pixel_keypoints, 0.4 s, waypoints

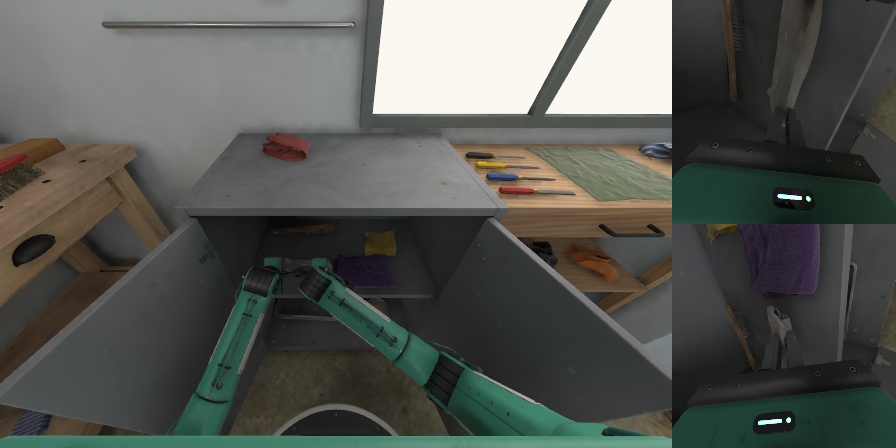R -49 171 792, 1 8 100, 1 100 -8, 9. L -194 165 794, 0 6 100, 0 100 -6, 7. Base. Head 0 42. Camera 1209, 0 -74 -67

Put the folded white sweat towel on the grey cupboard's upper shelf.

R482586516486575513486583513 L436584515445579513445572512 E500500
